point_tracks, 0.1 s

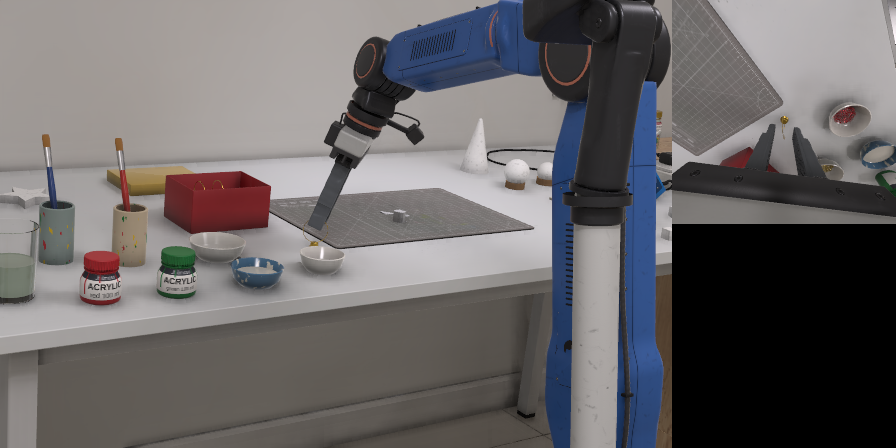R -27 -10 1858, -40 86 30, -17 25 -95, 32. Camera 552, 9 -96 -27
0: (348.0, 153.1, 1.821)
1: (321.4, 213.0, 1.882)
2: (315.5, 220.9, 1.833)

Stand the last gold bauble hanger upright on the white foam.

0: (345.9, 157.7, 1.823)
1: (319.3, 217.3, 1.885)
2: (313.4, 225.3, 1.835)
